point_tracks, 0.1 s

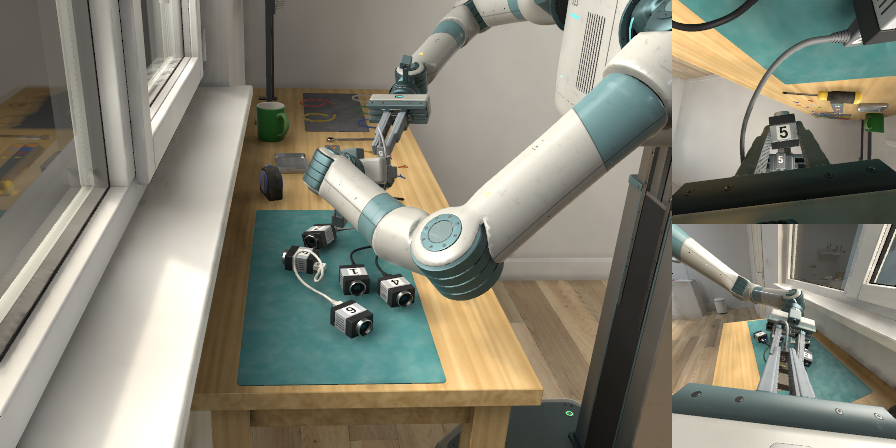R 94 -155 1404, -30 66 -69, -94 -7 34, 14. L 90 -103 1421, 40 -6 91, -91 4 40, 44. Base. Camera 611, 3 -91 -42
0: (395.8, 113.2, 1.487)
1: (389.7, 146.3, 1.398)
2: (373.3, 145.8, 1.410)
10: (357.3, 172.0, 1.311)
11: (364.6, 173.4, 1.434)
12: (393.9, 171.2, 1.408)
base: (0.000, 0.000, 0.000)

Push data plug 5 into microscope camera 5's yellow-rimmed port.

0: (398.5, 114.0, 1.488)
1: (389.5, 146.9, 1.401)
2: (380.0, 146.8, 1.408)
10: (357.8, 170.0, 1.311)
11: (366.4, 170.8, 1.432)
12: (391.2, 169.5, 1.411)
